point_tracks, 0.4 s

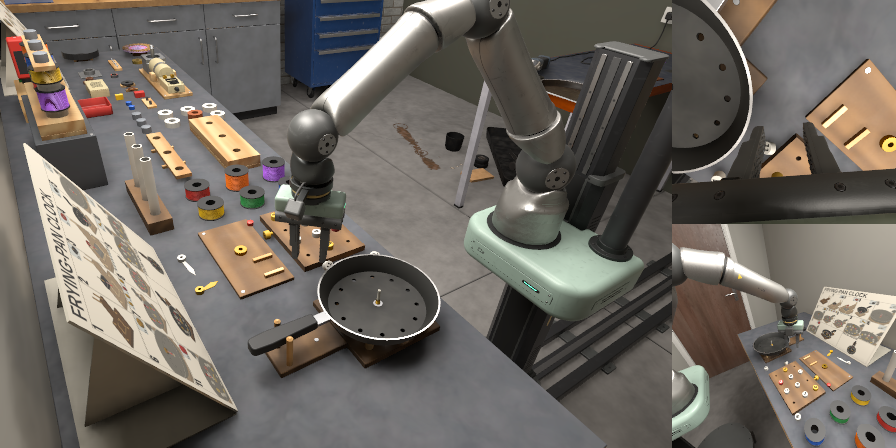R -47 50 828, -6 82 57, -99 -13 9, 38. Camera 600, 6 -82 -57
0: (310.1, 193.5, 0.760)
1: (324.5, 253.7, 0.826)
2: (292.4, 249.2, 0.831)

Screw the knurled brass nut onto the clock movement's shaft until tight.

0: (256.6, 181.7, 0.813)
1: (273.2, 232.9, 0.895)
2: (244.6, 241.0, 0.869)
